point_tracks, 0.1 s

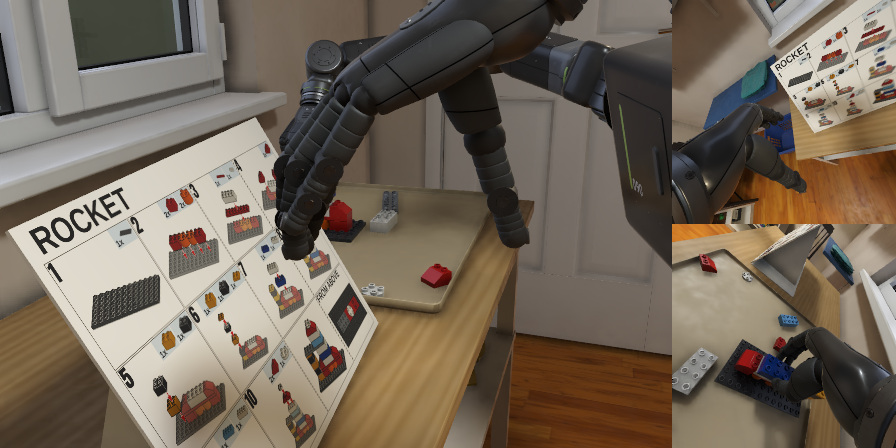R -36 -68 1193, 3 95 32, -34 31 -89, 25, tips 15 25 124, 24 65 126, 6 66 125, -10 43 56, -22 42 51. L 40 2 386, 3 95 32, 99 0 -10, 96, tips 15 12 123, 21 -106 124, 4 -106 125, -13 -107 122, -28 -104 102. Base. Camera 406, -3 -95 -32
0: (311.7, 115.8, 1.155)
1: (319.4, 180.8, 1.213)
2: (310.0, 187.5, 1.173)
3: (0.015, 0.025, 0.124)
4: (0.024, 0.065, 0.126)
5: (0.006, 0.066, 0.125)
6: (-0.010, 0.043, 0.056)
7: (-0.022, 0.042, 0.051)
10: (406.9, 3.5, 0.347)
11: (510.9, 226.1, 0.380)
12: (305.0, 225.7, 0.392)
13: (0.015, 0.012, 0.123)
14: (0.021, -0.106, 0.124)
15: (0.004, -0.106, 0.125)
16: (-0.013, -0.107, 0.122)
17: (-0.028, -0.104, 0.102)
base: (0.000, 0.000, 0.000)

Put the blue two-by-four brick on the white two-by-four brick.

0: (309.0, 118.8, 1.152)
1: (316.5, 184.9, 1.203)
2: (310.2, 189.6, 1.176)
3: (0.019, 0.058, 0.111)
4: (0.021, 0.046, 0.119)
5: (0.005, 0.051, 0.118)
7: (-0.021, 0.042, 0.051)
10: (406.9, 3.6, 0.347)
11: (510.9, 226.2, 0.380)
12: (305.0, 225.8, 0.391)
